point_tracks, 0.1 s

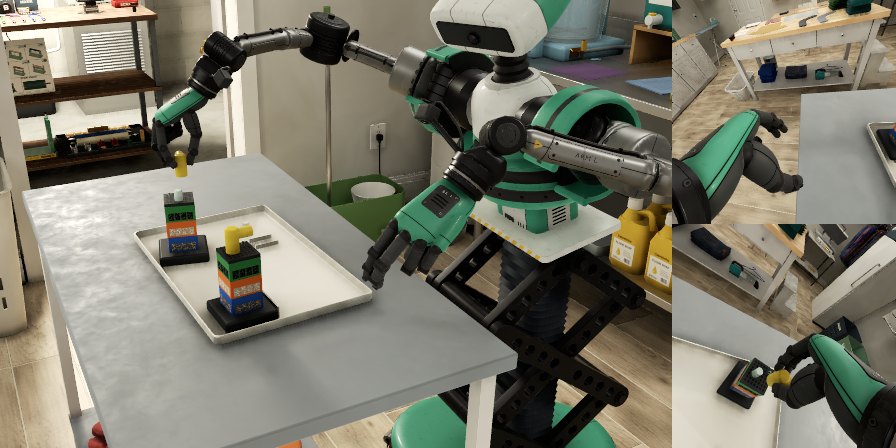R -299 -123 1474, 1 91 41, -97 12 -23, 15, tips 15 28 124, 24 58 125, 6 58 125, -11 43 56, -22 42 51. L 77 55 1042, -31 74 60, 62 -32 71, 71, tips 15 -3 124, 24 -90 125, 6 -90 125, -10 -41 66, -21 -39 60. Base. Camera 685, -1 -91 -41
0: (171.7, 96.8, 1.425)
1: (187.2, 157.7, 1.478)
2: (168.5, 159.5, 1.470)
3: (0.015, 0.028, 0.124)
4: (0.024, 0.058, 0.125)
5: (0.006, 0.058, 0.125)
6: (-0.011, 0.043, 0.056)
7: (-0.022, 0.042, 0.051)
10: (426.2, 196.5, 0.970)
11: (410.7, 252.1, 1.075)
12: (372.0, 276.3, 1.009)
13: (0.015, -0.003, 0.124)
14: (0.024, -0.090, 0.125)
15: (0.006, -0.090, 0.125)
16: (-0.010, -0.041, 0.066)
17: (-0.021, -0.039, 0.060)
base: (0.000, 0.000, 0.000)

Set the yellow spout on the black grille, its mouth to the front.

0: (172.1, 99.1, 1.427)
1: (183.7, 160.2, 1.478)
2: (172.9, 161.1, 1.474)
3: (0.016, 0.045, 0.119)
4: (0.022, 0.050, 0.122)
5: (0.006, 0.049, 0.121)
10: (426.1, 196.3, 0.970)
11: (410.7, 251.9, 1.075)
12: (371.9, 276.2, 1.009)
